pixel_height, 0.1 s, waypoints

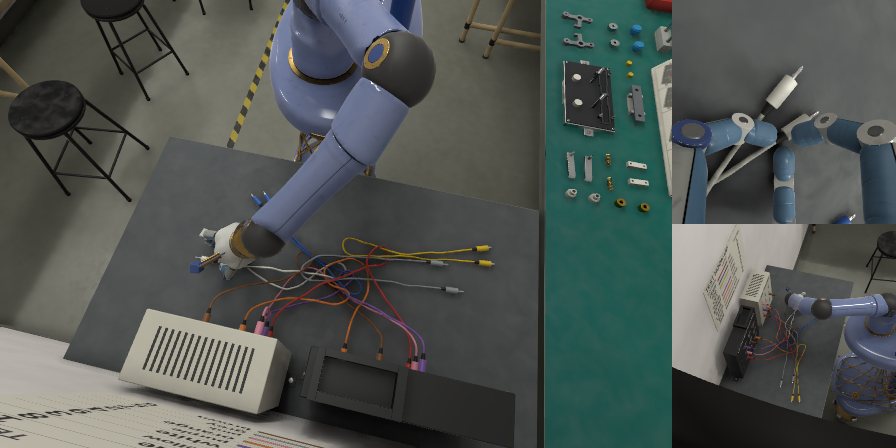R -233 802 278, -50 84 19, -2 -23 97, 14, tips 0 -15 133, 14 8 132, -13 7 132. Base. Camera 809, 2 92 39, 100 -2 0

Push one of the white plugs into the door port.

R222250007501500499499t500502500i499499500m501499500 B500500500
